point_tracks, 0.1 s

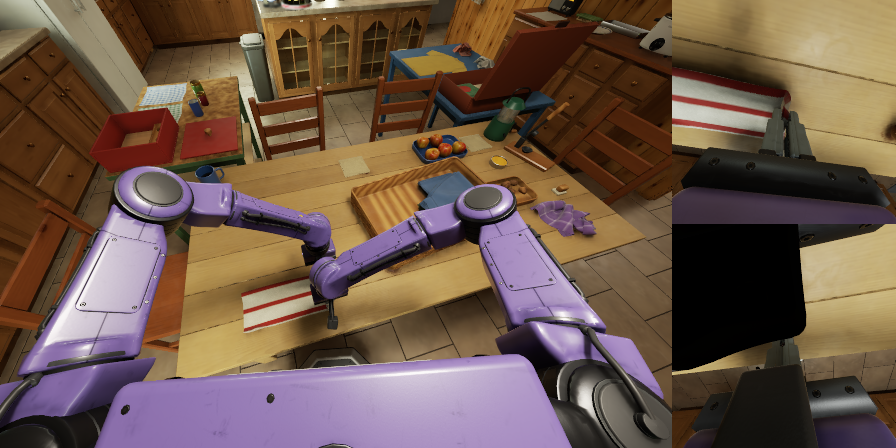R -23 228 691, -4 51 86, 96 -23 18, 4. L -51 145 748, 1 63 78, 96 -22 17, 10. Base. Camera 785, 0 -57 -82
0: (328.2, 286.5, 0.587)
1: (323.8, 298.0, 0.688)
2: (331.4, 295.7, 0.693)
10: (317.1, 246.7, 0.655)
11: (323.9, 265.3, 0.750)
12: (315.3, 267.6, 0.745)
base: (0.000, 0.000, 0.000)

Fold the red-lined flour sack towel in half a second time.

0: (317.5, 286.5, 0.566)
1: (315.6, 297.9, 0.668)
2: (322.9, 295.7, 0.672)
10: (307.7, 244.9, 0.636)
11: (315.7, 264.6, 0.730)
12: (307.9, 266.7, 0.726)
